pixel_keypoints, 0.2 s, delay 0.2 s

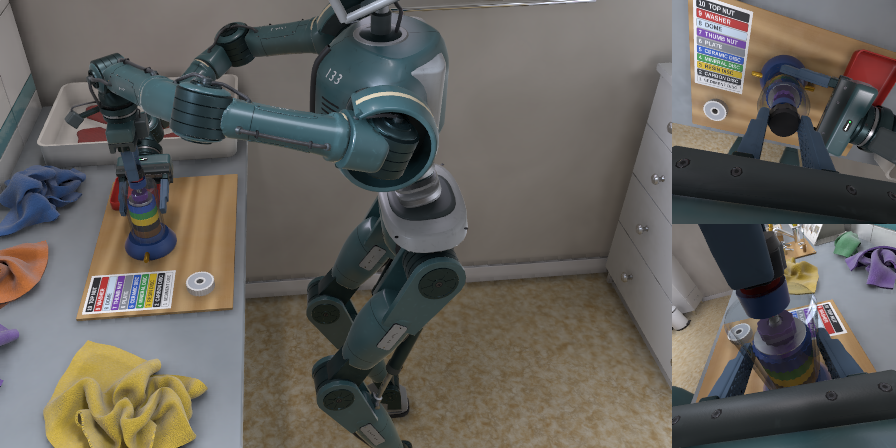R -398 -33 1488, 9 85 -51, -100 7 -6, 70. L -401 -109 1430, 3 78 63, -12 -62 78, 34. Base. Camera 1003, -2 -78 -62

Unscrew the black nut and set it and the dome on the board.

R310405500328472500288477500 L286337499290411492307421507 B500500500
